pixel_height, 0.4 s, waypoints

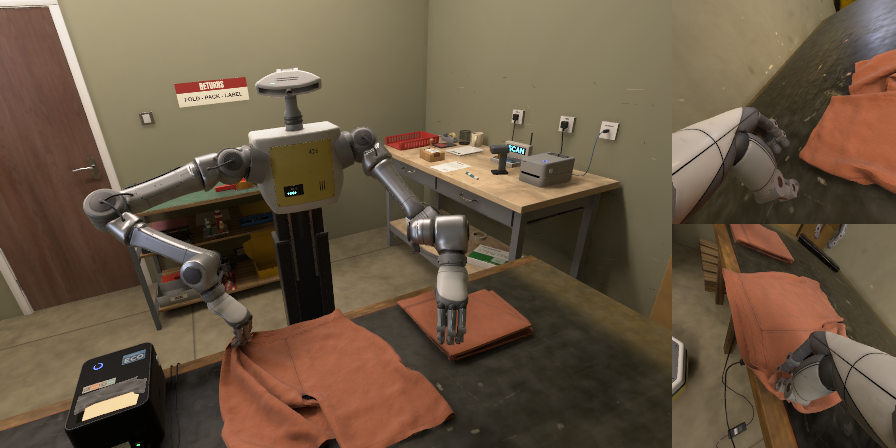R -333 722 831, -13 99 6, 88 14 -45, 0, tips 19 52 132, 27 62 138, 5 58 135, -12 52 132. L 207 605 680, -2 100 -9, 20 9 98, 49, tips 13 -18 134, 25 -84 135, 7 -83 135, -11 -84 131. Base. Camera 768, -3 42 91, 100 8 0

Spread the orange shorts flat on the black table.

R257333046500493500500t504534478i492468485m501487493r500500500 L443329163500500500499t500500500i500500500m500500500r500500500 B509480469
